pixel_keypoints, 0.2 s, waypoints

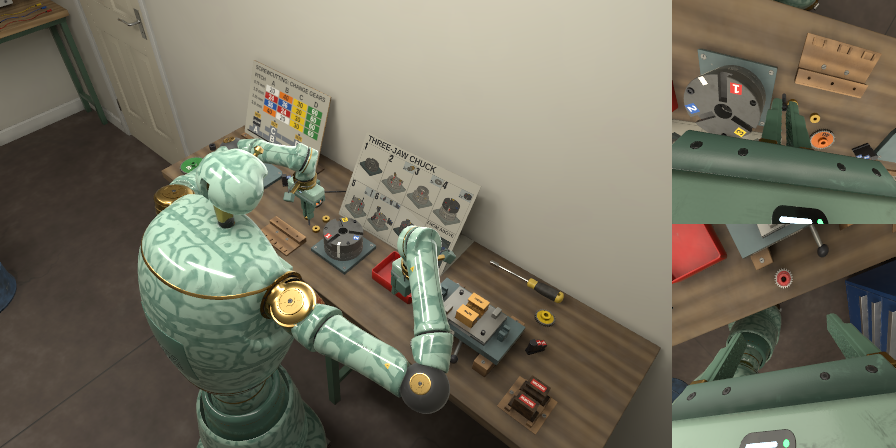R 183 193 1213, 3 71 70, 61 55 -58, 104. L -85 -32 1550, 3 71 70, -72 -47 51, 8. Base. Camera 1212, -3 -71 -71

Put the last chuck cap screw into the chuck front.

R578570500557594500593643500 L481437481482480481486484484 B500500500
